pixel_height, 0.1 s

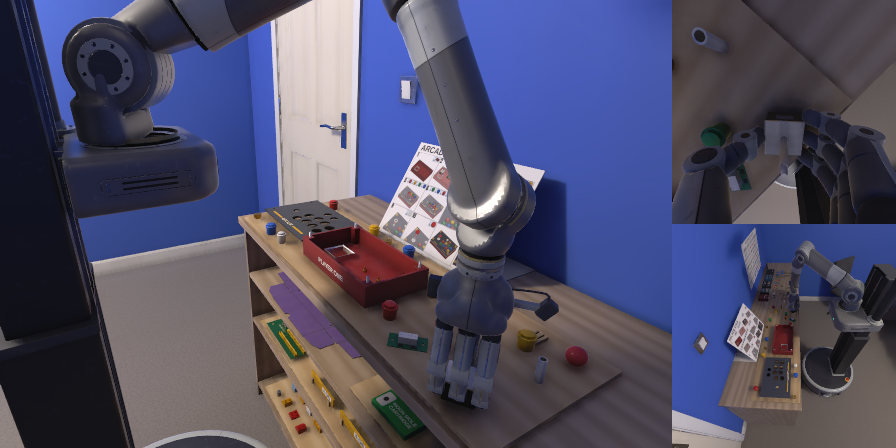R 196 429 482, 0 100 0, -43 0 -90, 45, tips 0 -35 176, 30 31 178, 0 33 178, -30 31 178. Base. Camera 477, 0 36 93, 100 -1 0

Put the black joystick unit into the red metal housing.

R462372048500500500484t500527491i500486496m500485496r500486496 B500500500
